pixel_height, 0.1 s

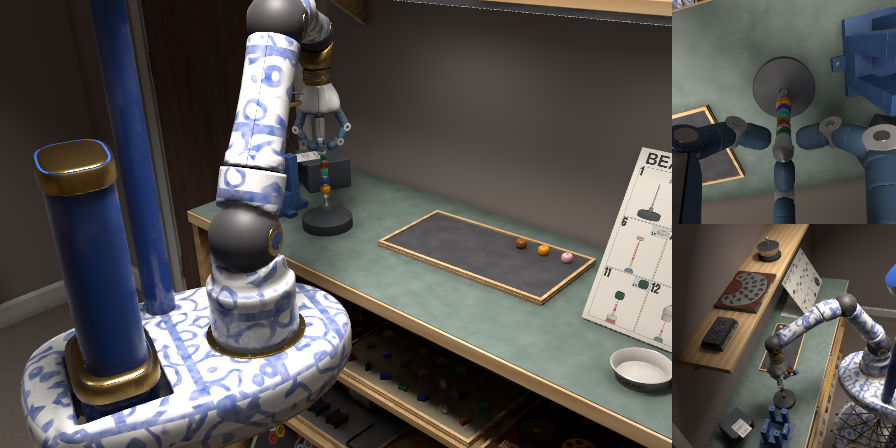R -57 520 1498, 0 100 0, 0 0 100, 24, tips 0 -20 132, 17 10 132, -18 11 133. Base. Camera 694, -2 42 91, 100 5 0

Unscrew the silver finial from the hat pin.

R321151174500551500499t500500500i500500500m500500500
